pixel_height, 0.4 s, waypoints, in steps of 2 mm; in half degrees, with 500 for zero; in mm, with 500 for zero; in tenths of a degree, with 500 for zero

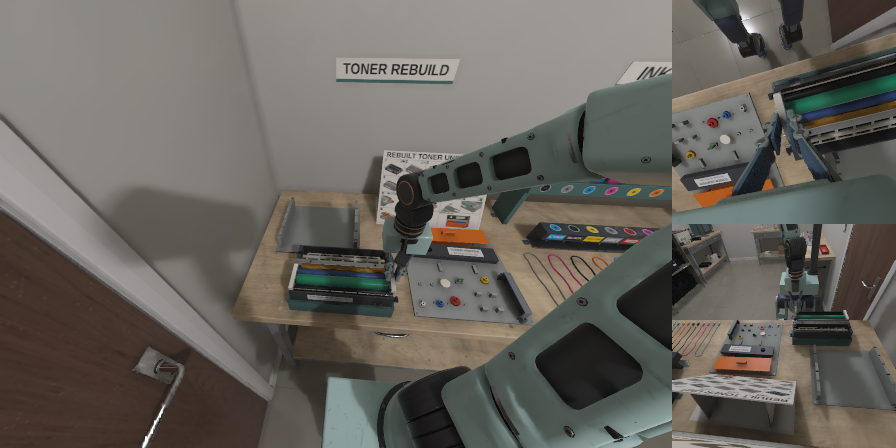R 156 525 338, 0 100 -1, -100 0 8, 11. Base. Camera 1561, 0 70 71, 100 0 0

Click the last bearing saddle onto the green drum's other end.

R392274514501500500489 B500500500
